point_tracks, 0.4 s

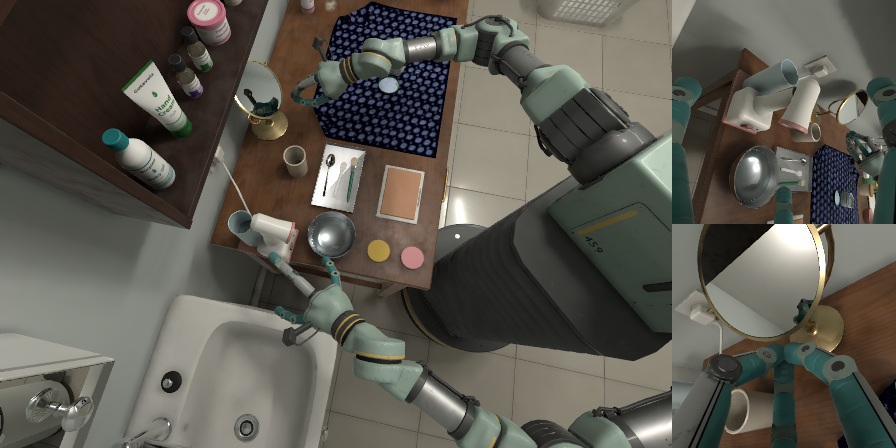R -106 -354 913, -86 19 48, 47 -11 88, 0, tips 0 -7 147, 7 3 148, -6 3 148. L -83 110 678, -64 -43 64, -36 -56 -75, 142, tips 0 82 147, 71 -41 147, -71 -41 147. Camera 932, -1 -28 -96
0: (334.0, 76.8, 0.855)
1: (294.4, 93.3, 0.904)
2: (298.6, 95.0, 0.922)
3: (0.000, -0.007, 0.147)
4: (0.007, 0.003, 0.148)
5: (-0.006, 0.003, 0.148)
10: (331.5, 312.4, 0.602)
11: (274.4, 257.8, 0.618)
12: (310.9, 292.7, 0.739)
13: (0.000, 0.082, 0.147)
14: (0.071, -0.041, 0.147)
15: (-0.071, -0.041, 0.147)

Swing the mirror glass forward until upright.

0: (322.2, 83.4, 0.876)
1: (284.1, 99.1, 0.924)
2: (288.4, 100.7, 0.942)
3: (0.000, -0.002, 0.145)
4: (0.000, 0.000, 0.144)
5: (0.001, 0.000, 0.144)
10: (331.3, 312.5, 0.602)
11: (274.2, 257.9, 0.618)
12: (310.7, 292.8, 0.739)
